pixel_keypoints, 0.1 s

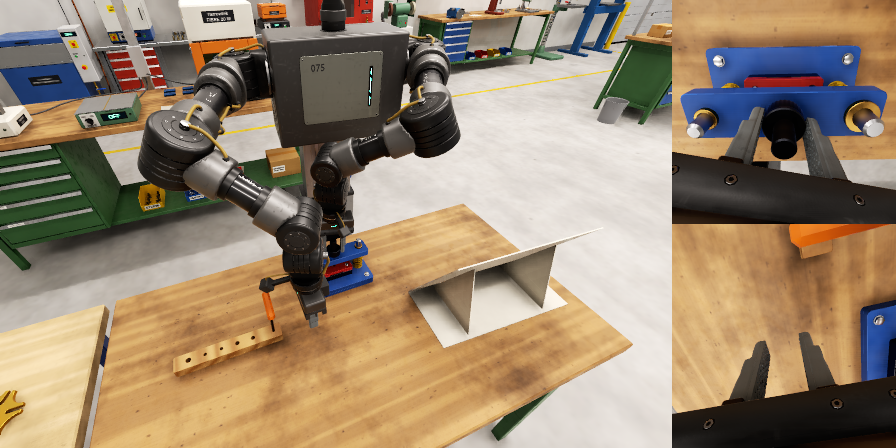R -60 219 737, 1 76 65, -37 -60 71, 32. L -8 72 912, 1 77 64, -99 9 -9, 41. Base. Camera 1624, -1 -76 -64

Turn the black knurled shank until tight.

R470587500477648500471622500 L496487500484536499509533501 B500500500
